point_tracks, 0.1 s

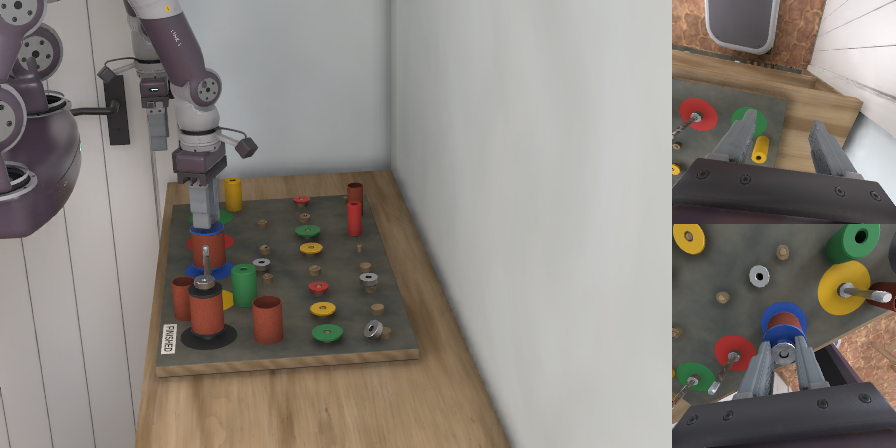R -215 -13 1771, 3 92 39, -27 38 -88, 28. L -332 -163 2019, 3 92 40, -10 -39 91, 66. Base. Camera 798, -2 -92 -39
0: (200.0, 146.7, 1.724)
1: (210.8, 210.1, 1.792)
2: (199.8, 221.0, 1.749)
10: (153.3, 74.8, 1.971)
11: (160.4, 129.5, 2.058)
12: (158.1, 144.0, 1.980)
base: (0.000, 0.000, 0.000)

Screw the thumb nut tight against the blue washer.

0: (200.0, 146.9, 1.725)
1: (214.8, 212.4, 1.784)
2: (195.8, 219.0, 1.759)
10: (153.3, 74.8, 1.971)
11: (160.4, 129.5, 2.058)
12: (158.1, 144.0, 1.979)
